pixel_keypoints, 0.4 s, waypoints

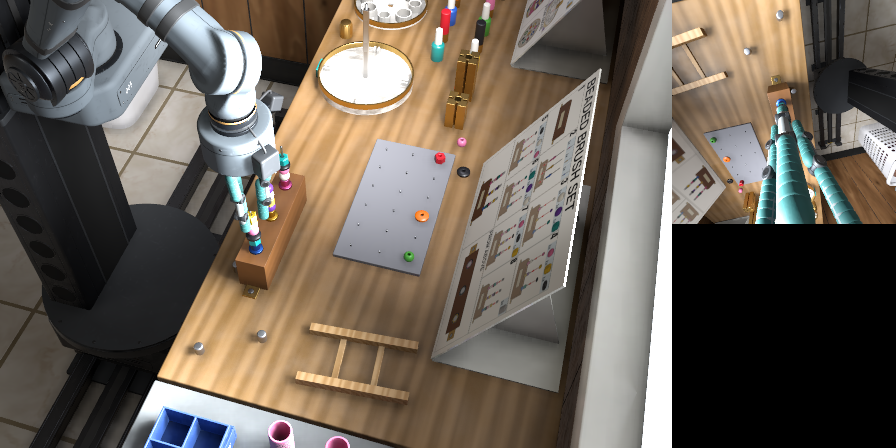R -130 -16 1250, 2 62 79, -97 19 -13, 25. Base. Camera 1122, -2 -62 -78

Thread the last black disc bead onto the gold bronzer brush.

R421366489451443489412455490
